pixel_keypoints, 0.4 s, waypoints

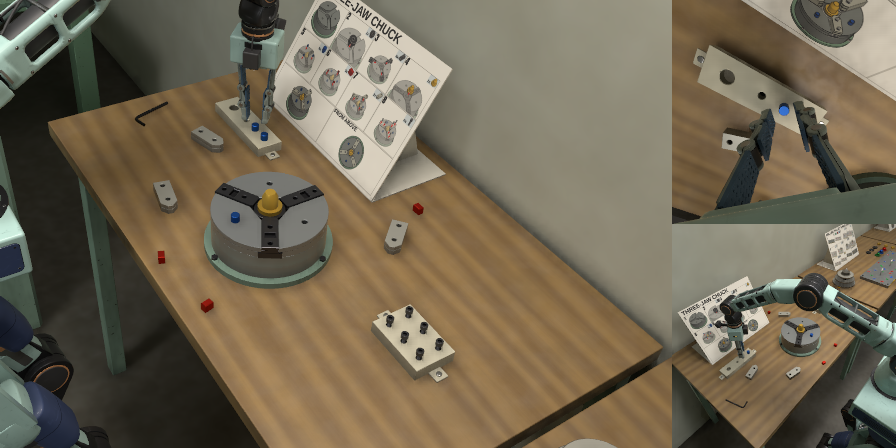R -167 -236 1732, -8 74 66, 98 19 -9, 30. Base. Camera 1049, 8 -75 -66

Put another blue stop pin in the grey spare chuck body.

R421267507410338506429343507 B500500500
